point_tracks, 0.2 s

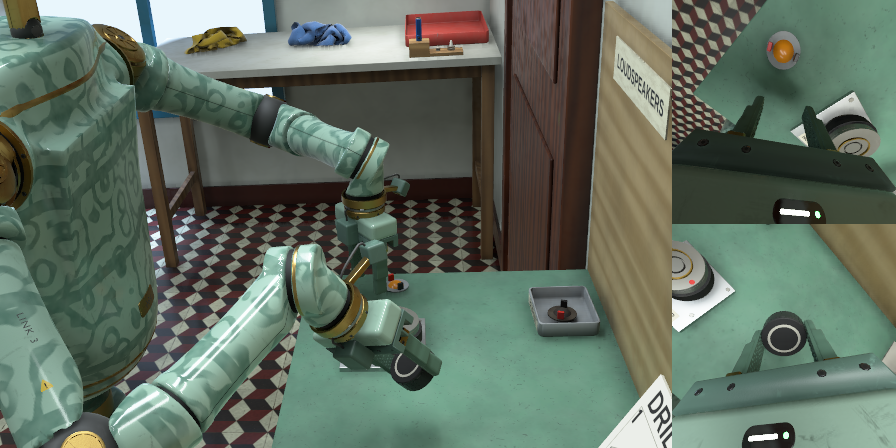R 93 174 997, 66 53 53, 69 -14 -71, 55. L 53 88 1312, 7 90 42, 52 33 -79, 54. Base. Camera 1490, -7 -90 -43
0: (347.4, 317.7, 0.934)
1: (388.2, 364.0, 1.024)
2: (433.9, 363.1, 0.971)
10: (363.9, 209.9, 1.261)
11: (380.7, 286.1, 1.283)
12: (355.3, 268.5, 1.341)
base: (0.000, 0.000, 0.000)

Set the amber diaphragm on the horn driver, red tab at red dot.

0: (347.3, 317.7, 0.934)
1: (391.0, 363.9, 1.021)
2: (430.7, 363.1, 0.974)
10: (364.0, 209.9, 1.261)
11: (380.7, 286.1, 1.282)
12: (355.4, 268.5, 1.341)
